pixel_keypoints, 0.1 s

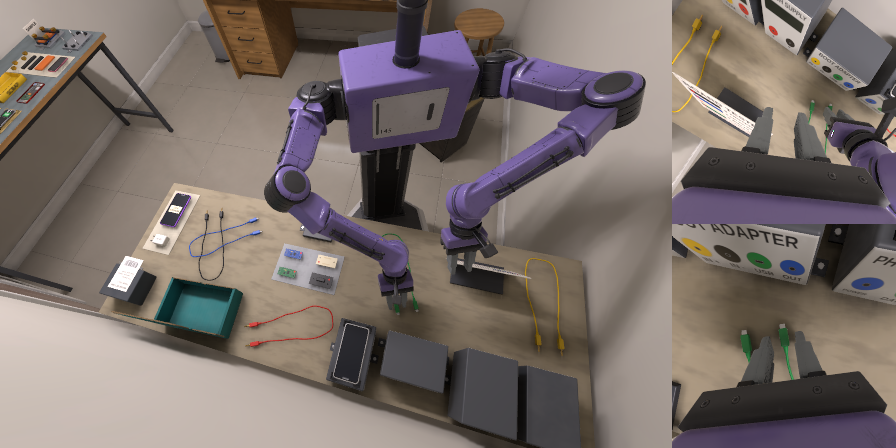R 190 247 955, 16 77 62, -98 18 3, 32. L 325 111 802, 16 78 61, -98 18 3, 32. Base. Camera 1851, -10 -44 -89

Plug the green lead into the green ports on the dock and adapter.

R558582511567617510551621510 L626510500 B500500500
